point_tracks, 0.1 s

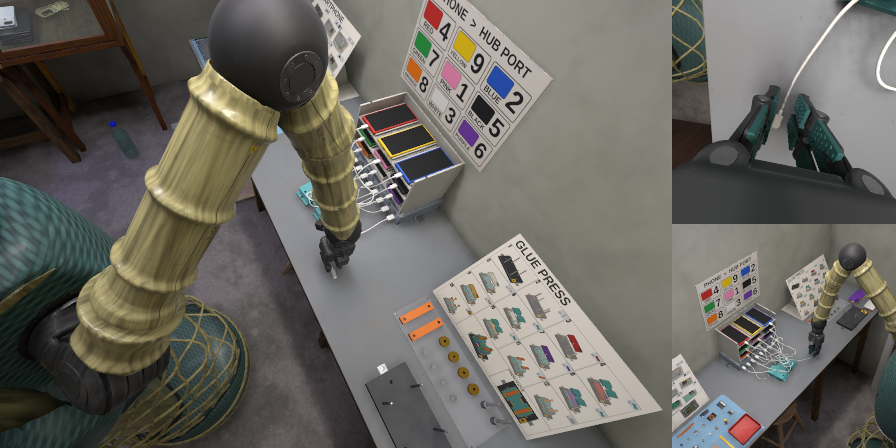R -12 108 980, -12 42 90, 93 -28 26, 22. Base. Camera 943, 10 -48 -87
0: (335.8, 245.0, 0.872)
1: (324.0, 262.2, 0.974)
2: (337.4, 257.8, 0.985)
base: (0.000, 0.000, 0.000)

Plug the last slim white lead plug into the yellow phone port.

0: (335.8, 245.0, 0.872)
1: (324.1, 262.1, 0.975)
2: (337.6, 257.9, 0.985)
